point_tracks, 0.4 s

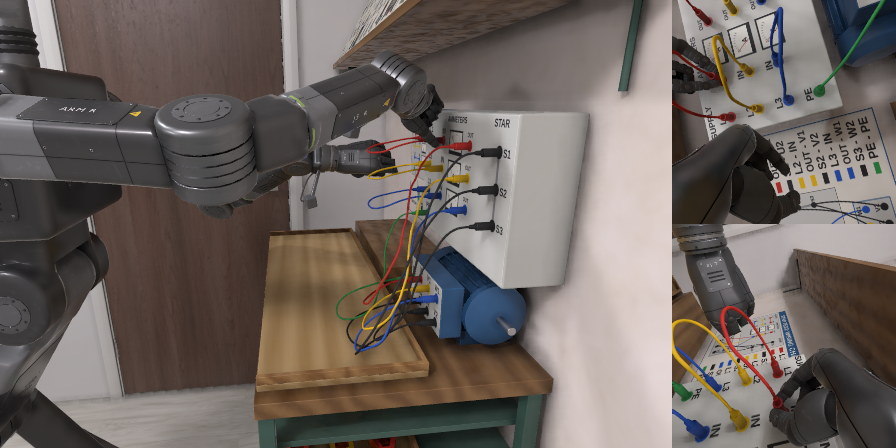R 186 -165 800, 63 53 56, -11 -65 75, 0, tips 16 36 124, 17 56 126, 7 43 68, -10 40 59, -21 39 54. L 122 -124 988, 67 9 74, -74 6 67, 10, tips 15 -29 124, 15 -65 125, 7 -44 74, -10 -40 66, -21 -39 59. Base. Camera 418, -1 -96 -28
0: (397.4, 93.6, 0.732)
1: (432.7, 140.3, 0.792)
2: (429.7, 135.1, 0.807)
3: (0.016, 0.036, 0.124)
4: (0.017, 0.056, 0.126)
5: (0.007, 0.043, 0.068)
6: (-0.010, 0.040, 0.059)
7: (-0.021, 0.039, 0.054)
10: (354.3, 161.2, 0.899)
11: (381.0, 172.2, 0.998)
12: (391.4, 170.4, 0.978)
13: (0.015, -0.029, 0.124)
14: (0.015, -0.065, 0.125)
15: (0.007, -0.044, 0.074)
16: (-0.010, -0.040, 0.066)
17: (-0.021, -0.039, 0.059)
base: (0.000, 0.000, 0.000)

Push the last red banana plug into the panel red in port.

0: (404.4, 93.7, 0.730)
1: (439.7, 140.4, 0.790)
2: (436.7, 135.2, 0.805)
3: (0.021, 0.072, 0.105)
4: (0.024, 0.020, 0.103)
5: (0.007, 0.043, 0.064)
6: (-0.010, 0.041, 0.057)
7: (-0.021, 0.041, 0.052)
10: (354.4, 161.2, 0.900)
11: (381.1, 172.2, 0.998)
12: (391.5, 170.5, 0.978)
13: (0.016, -0.028, 0.124)
17: (-0.021, -0.039, 0.060)
